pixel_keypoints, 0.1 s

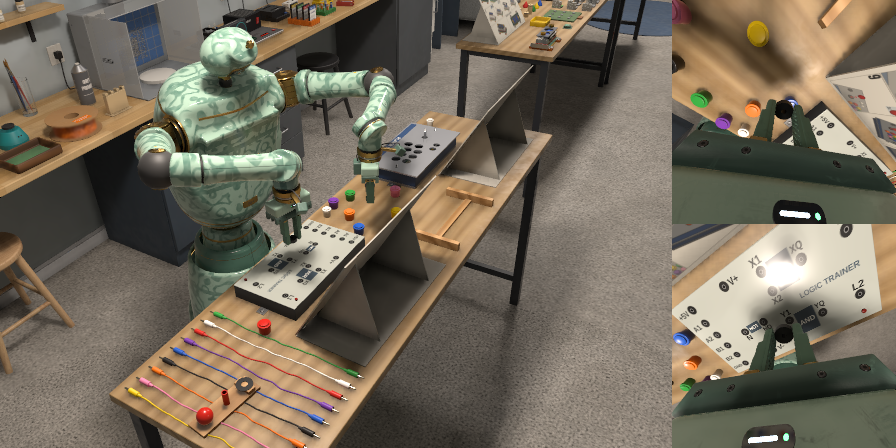R -113 33 1598, 5 82 56, -75 41 -52, 25. L 97 -79 1748, 4 83 56, -4 56 -83, 23. Base. Camera 1035, -5 -83 -56

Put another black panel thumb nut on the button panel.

R451458500458514496453519504 L533400500533459506533454495 B489548512
